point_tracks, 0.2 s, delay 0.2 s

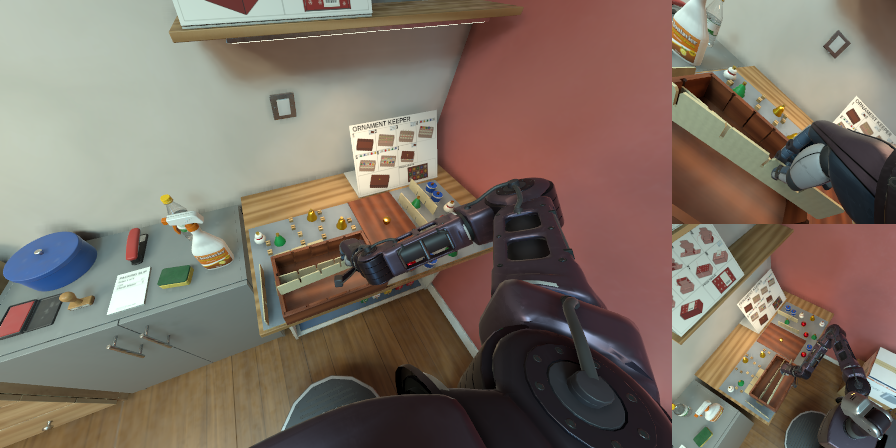R 31 108 647, -4 56 83, -33 -79 52, 0, tips 13 35 104, 20 44 106, 5 45 104, -9 36 47, -17 32 45. Base. Head -20 50. Camera 704, 0 -64 -77
0: (349.8, 239.8, 0.548)
1: (347.0, 263.5, 0.642)
2: (344.6, 257.4, 0.652)
3: (0.013, 0.035, 0.104)
4: (0.020, 0.044, 0.106)
5: (0.005, 0.045, 0.104)
6: (-0.009, 0.036, 0.047)
7: (-0.017, 0.032, 0.045)
base: (0.000, 0.000, 0.000)
head: (-0.350, 0.874)

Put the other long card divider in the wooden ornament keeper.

0: (351.5, 243.0, 0.553)
1: (347.0, 265.6, 0.648)
2: (344.9, 259.4, 0.658)
3: (0.020, 0.072, 0.080)
4: (0.014, 0.021, 0.094)
5: (0.004, 0.027, 0.092)
6: (-0.009, 0.036, 0.046)
7: (-0.016, 0.032, 0.045)
